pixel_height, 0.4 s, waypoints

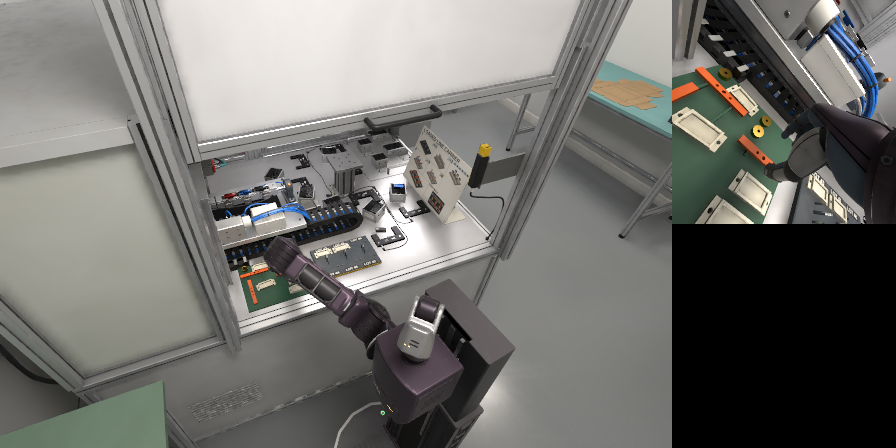R -209 1153 988, 7 100 4, -43 -1 90, 27, tips 13 12 105, 12 66 105, 6 37 62, -9 34 55, -18 32 50. Base. Camera 1252, 0 69 72, 100 0 0

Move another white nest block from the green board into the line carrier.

R266276054499498498500t500500500m500500499r500500500l500500500 B500500500
